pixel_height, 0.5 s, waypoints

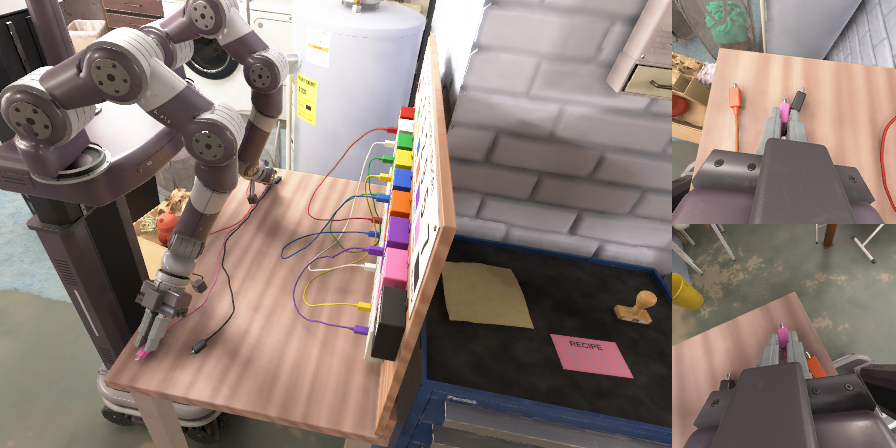R -332 747 486, -29 71 -64, -91 0 41, 14. L -164 746 1119, 19 71 68, 96 0 -27, 13. Base. Camera 769, 5 63 77, 100 -8 0

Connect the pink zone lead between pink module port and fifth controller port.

R147335040500495500487 L266176041500501500487 B500500500
